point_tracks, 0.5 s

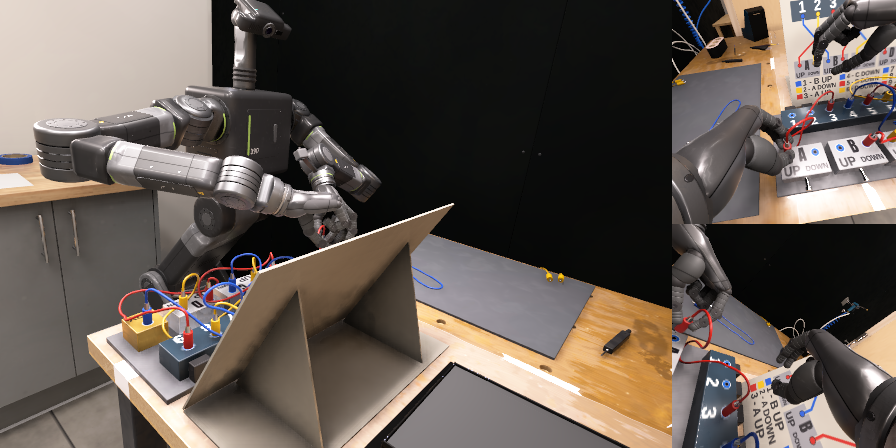R 3 32 782, 44 82 37, 80 -54 25, 26, tips 15 26 124, 24 67 125, 6 67 125, -10 41 66, -21 39 60. L -30 38 960, -33 93 -14, -86 -23 46, 7, tips 16 -35 124, 24 -57 125, 6 -57 125, -10 -43 56, -22 -42 51. Base. Camera 1292, 8 -95 -32
0: (307.3, 186.8, 0.738)
1: (326.6, 246.4, 0.776)
2: (345.9, 233.1, 0.788)
3: (0.015, 0.026, 0.124)
4: (0.024, 0.067, 0.125)
5: (0.006, 0.067, 0.125)
6: (-0.010, 0.041, 0.066)
7: (-0.021, 0.039, 0.060)
10: (338.9, 192.1, 0.977)
11: (317.7, 237.5, 0.966)
12: (327.2, 240.3, 0.954)
13: (0.016, -0.035, 0.124)
14: (0.024, -0.057, 0.125)
15: (0.006, -0.057, 0.125)
16: (-0.010, -0.043, 0.056)
17: (-0.022, -0.042, 0.051)
base: (0.000, 0.000, 0.000)

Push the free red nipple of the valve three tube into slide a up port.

0: (307.2, 186.8, 0.738)
1: (326.6, 246.3, 0.776)
2: (345.8, 233.1, 0.788)
5: (0.006, 0.068, 0.126)
7: (-0.022, 0.040, 0.059)
10: (339.2, 197.3, 0.994)
11: (319.1, 241.5, 0.968)
12: (326.3, 243.3, 0.959)
13: (0.017, -0.046, 0.120)
14: (0.023, -0.050, 0.123)
15: (0.006, -0.053, 0.123)
16: (-0.011, -0.042, 0.056)
